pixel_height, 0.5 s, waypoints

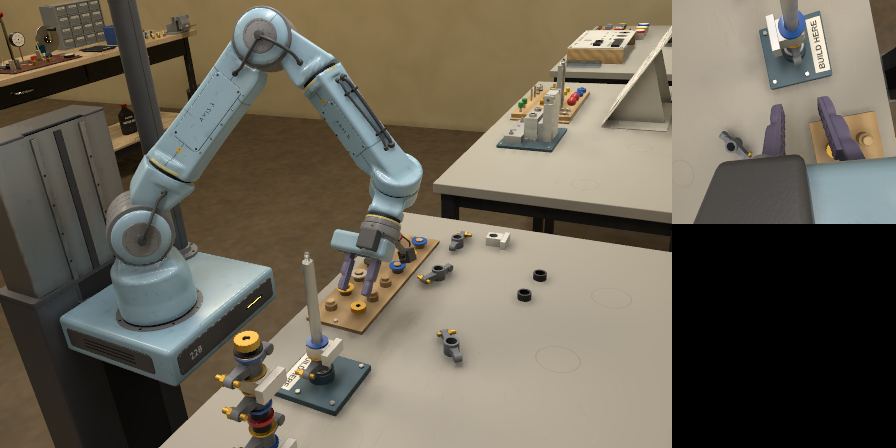R 0 544 885, -35 75 -56, -85 0 53, 34. Base. Camera 666, -4 43 90, 100 9 0

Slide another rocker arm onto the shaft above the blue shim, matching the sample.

R422256093502512499500
